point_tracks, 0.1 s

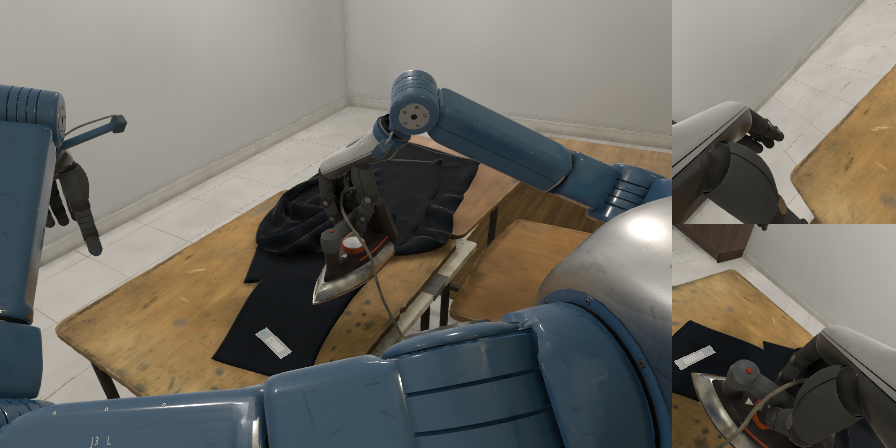R 29 -6 950, 7 86 51, -85 -21 48, 20, tips 22 45 177, 31 86 179, 5 86 178, -17 86 173, -39 80 155. L -471 9 881, 7 86 51, 64 35 -69, 136, tips 21 15 175, 30 -148 177, 6 -149 178, -18 -150 173, -40 -147 146. Camera 778, -7 -86 -51
0: (345.9, 164.8, 0.890)
1: (358.2, 222.3, 0.941)
2: (341.0, 218.2, 0.960)
3: (0.022, 0.045, 0.177)
4: (0.031, 0.086, 0.179)
5: (0.005, 0.086, 0.178)
6: (-0.017, 0.086, 0.173)
7: (-0.039, 0.080, 0.155)
10: (56.7, 168.6, 0.820)
11: (92.6, 244.3, 0.827)
12: (69.9, 213.8, 0.935)
13: (0.021, 0.015, 0.175)
14: (0.030, -0.148, 0.177)
15: (0.006, -0.149, 0.178)
16: (-0.018, -0.150, 0.173)
17: (-0.040, -0.147, 0.146)

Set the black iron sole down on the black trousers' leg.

0: (318.9, 172.3, 0.863)
1: (329.4, 230.2, 0.918)
2: (318.8, 227.2, 0.930)
3: (0.025, 0.079, 0.164)
4: (0.029, 0.065, 0.172)
5: (0.006, 0.076, 0.174)
6: (-0.017, 0.081, 0.171)
10: (56.6, 168.3, 0.819)
11: (92.6, 244.0, 0.827)
12: (69.9, 213.5, 0.934)
